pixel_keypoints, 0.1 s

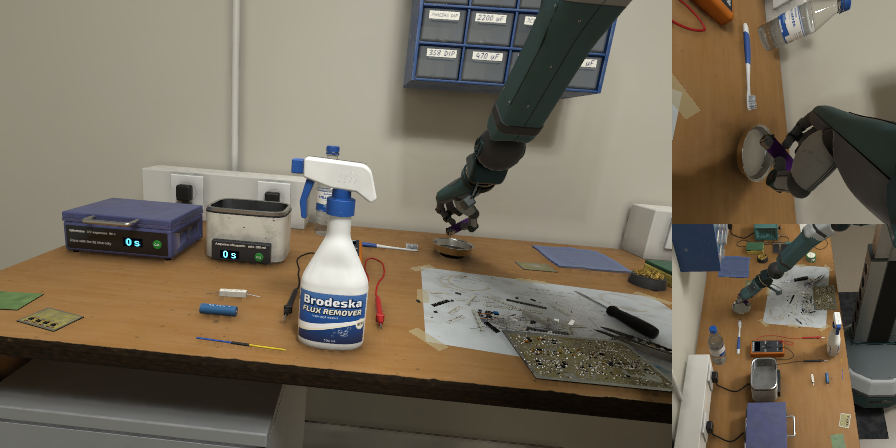R 268 7 857, 32 78 53, -54 -31 78, 9, tips 18 29 106, 18 61 108, 6 44 65. Camera 259, 7 -97 -24

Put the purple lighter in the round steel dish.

R610451518622518526616513517t499503499i501495498m500500499
